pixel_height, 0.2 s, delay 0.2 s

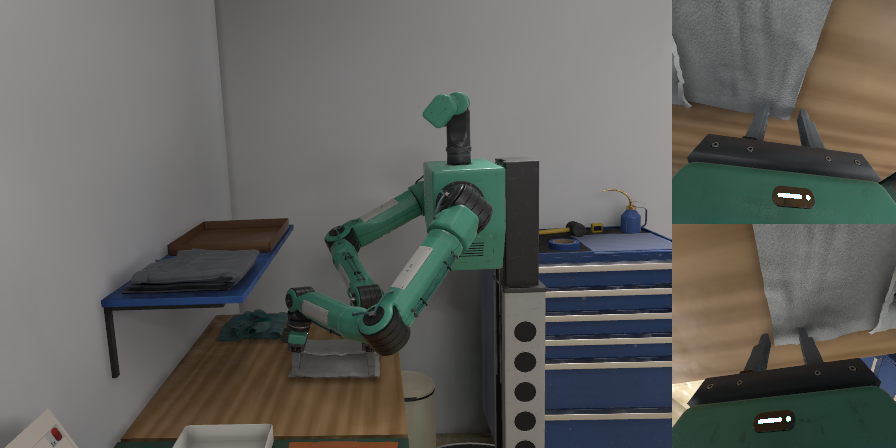R 66 722 1664, 1 100 0, 6 -1 100, 42. L -153 723 1689, -13 99 1, -7 0 -100, 42. Base. Camera 753, -1 18 98, 100 5 0

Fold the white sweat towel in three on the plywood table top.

R371374011500500500500 L295373013500500500500 B500500500
